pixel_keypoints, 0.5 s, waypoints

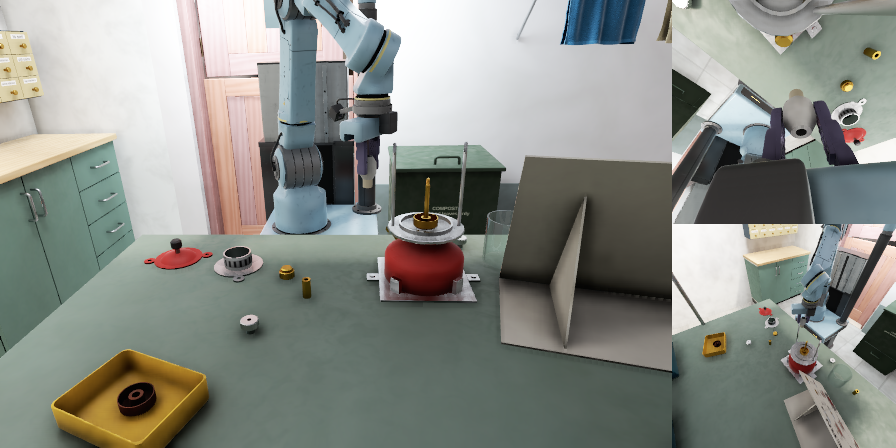R 67 -113 803, 3 92 38, -56 33 -76, 30. Base. Camera 405, -3 -92 -39

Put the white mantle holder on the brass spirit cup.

R585256406581365415582373408 B500500500
